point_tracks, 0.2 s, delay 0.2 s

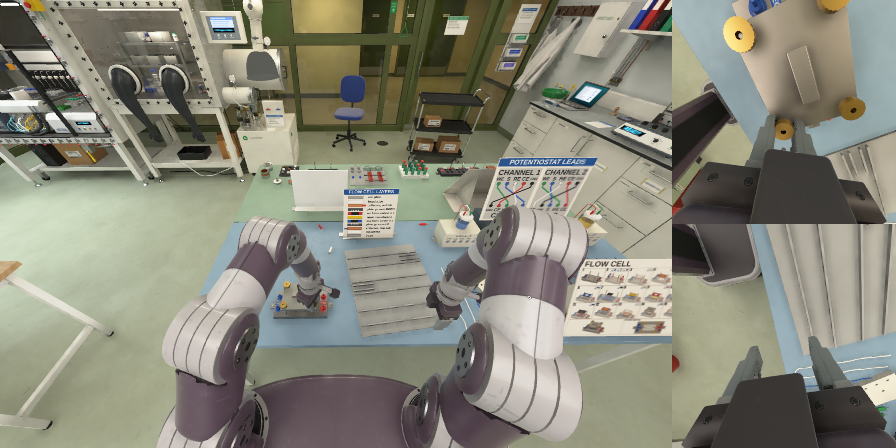R 311 286 706, 0 72 69, -1 -69 72, 64. L -84 293 816, 0 72 69, 51 -59 62, 25. Base. Camera 868, 0 -72 -69
0: (446.7, 295.0, 0.623)
1: (438.2, 327.6, 0.676)
2: (429.4, 301.2, 0.736)
10: (309.3, 285.9, 0.733)
11: (315.4, 298.4, 0.830)
12: (308.3, 308.4, 0.802)
base: (0.000, 0.000, 0.000)

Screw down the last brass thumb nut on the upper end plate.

0: (446.6, 295.0, 0.623)
1: (438.1, 327.6, 0.676)
2: (429.3, 301.2, 0.736)
10: (309.2, 285.8, 0.733)
11: (314.6, 302.8, 0.817)
12: (309.1, 303.7, 0.815)
